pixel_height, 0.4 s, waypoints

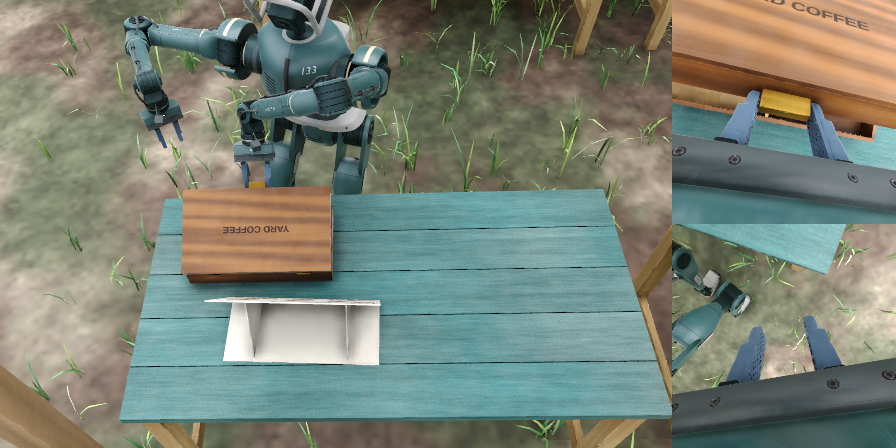R -564 1368 1300, 8 99 -15, -87 0 -49, 42. L -287 1374 1123, 1 83 -55, -100 1 -1, 50. Base. Camera 1558, -4 82 58, 100 4 0

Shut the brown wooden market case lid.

R171139189500500500500 L260190115501500499495 B500500500
